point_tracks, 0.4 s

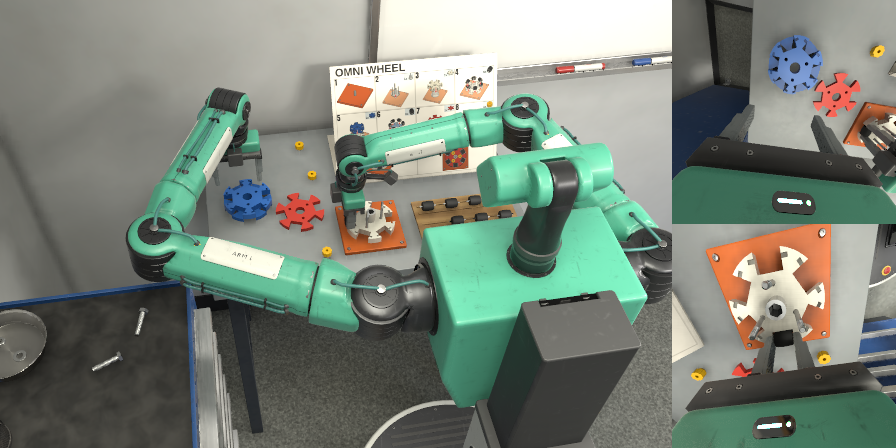R 32 -14 1738, -1 65 76, 16 75 -64, 27. L -224 -108 1670, -1 65 76, 99 -12 11, 85. Base. Camera 1362, 1 -65 -76
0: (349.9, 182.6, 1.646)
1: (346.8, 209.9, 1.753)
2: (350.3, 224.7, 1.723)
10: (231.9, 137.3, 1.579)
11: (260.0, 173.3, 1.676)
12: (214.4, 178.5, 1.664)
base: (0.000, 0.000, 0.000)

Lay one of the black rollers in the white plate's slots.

0: (349.9, 182.6, 1.646)
1: (346.3, 207.6, 1.757)
2: (350.9, 227.2, 1.718)
10: (232.0, 137.3, 1.579)
11: (260.0, 173.4, 1.676)
12: (214.3, 178.5, 1.664)
